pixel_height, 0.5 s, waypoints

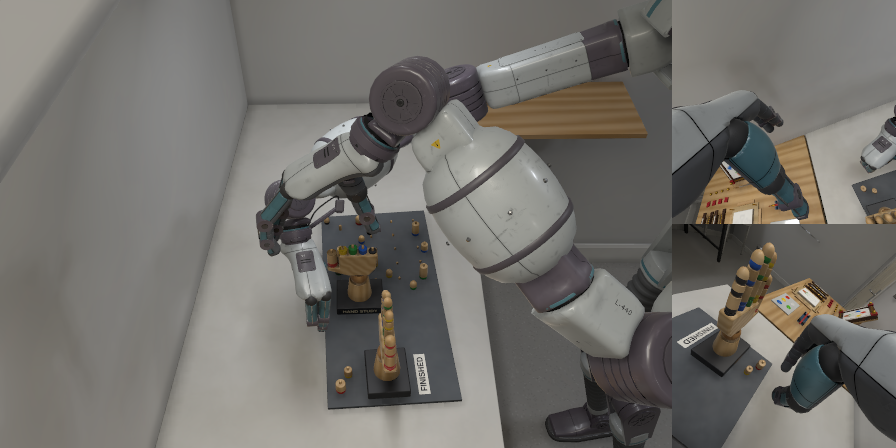R -91 1056 825, 0 100 -6, 19 -6 -98, 15, tips 21 33 153, 23 83 155, 9 55 93. L -53 644 655, 0 100 -1, 99 0 13, 119, tips 22 14 152, 30 -130 154, 6 -130 154. Base. Camera 1215, -4 69 72, 100 5 0

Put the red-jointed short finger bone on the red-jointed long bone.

R335364087505488501500t500500500i500500500m500500499 L322230570 B500500500
